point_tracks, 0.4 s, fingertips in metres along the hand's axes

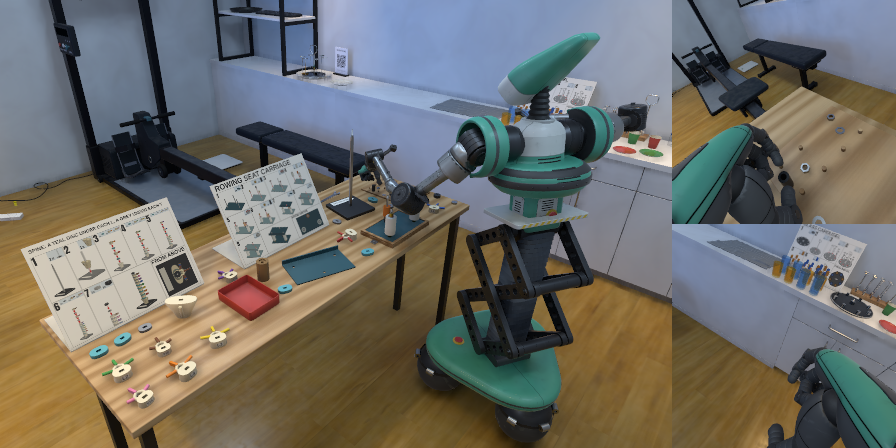R 849 -352 2201, -30 72 63, 54 -42 73, 34, tips 16 13 110, 15 80 110, 6 44 74, -10 40 66, -21 39 60. L 178 -184 2130, 30 74 60, 46 43 -77, 15, tips 18 -26 107, 17 -68 108, 6 -44 74, -10 -41 66, -21 -39 60. Base. Camera 940, 1 -87 -49
0: (533.2, 124.7, 2.126)
1: (517.2, 148.6, 2.181)
2: (520.2, 145.1, 2.221)
3 thumb: (0.016, 0.013, 0.110)
4 index: (0.015, 0.080, 0.110)
5 middle: (0.006, 0.044, 0.074)
6 ring: (-0.010, 0.040, 0.066)
7 little: (-0.021, 0.039, 0.060)
10: (367.9, 159.8, 2.058)
11: (376.9, 183.3, 2.117)
12: (372.8, 180.5, 2.143)
13 thumb: (0.018, -0.026, 0.107)
14 index: (0.017, -0.068, 0.108)
15 middle: (0.006, -0.044, 0.074)
16 ring: (-0.010, -0.041, 0.066)
17 little: (-0.021, -0.039, 0.060)
base: (0.000, 0.000, 0.000)

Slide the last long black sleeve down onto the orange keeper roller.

0: (533.3, 124.7, 2.126)
1: (517.3, 148.6, 2.181)
2: (520.2, 145.1, 2.221)
5 middle: (0.006, 0.044, 0.075)
6 ring: (-0.010, 0.040, 0.065)
7 little: (-0.021, 0.039, 0.059)
10: (368.3, 160.2, 2.059)
11: (377.2, 183.7, 2.117)
12: (373.2, 180.9, 2.144)
14 index: (0.018, -0.068, 0.108)
15 middle: (0.006, -0.043, 0.074)
16 ring: (-0.010, -0.041, 0.065)
